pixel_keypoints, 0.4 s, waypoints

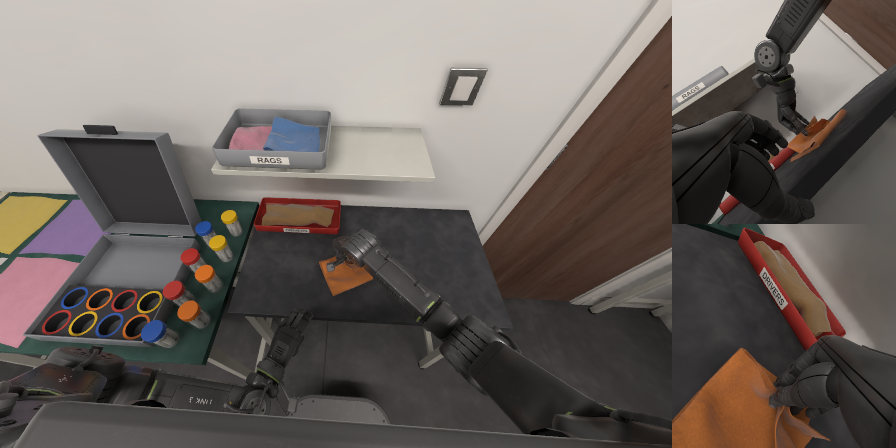R 14 111 774, 1 66 75, -37 -69 62, 0, tips 12 35 106, 17 44 106, 3 43 107, -11 38 102, -23 40 92. L -83 275 660, 32 -10 94, -29 94 20, 59, tips 13 -3 104, 18 -76 105, 3 -75 105, -10 -76 102, -23 -77 91. Base. Camera 709, 0 -63 -78

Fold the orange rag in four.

R503513507505554503502548504t503529488i499483493m501491496r500501500l500500500 L444692500464673501472631498i500500500m500500500r500501500l500500500 B500500500
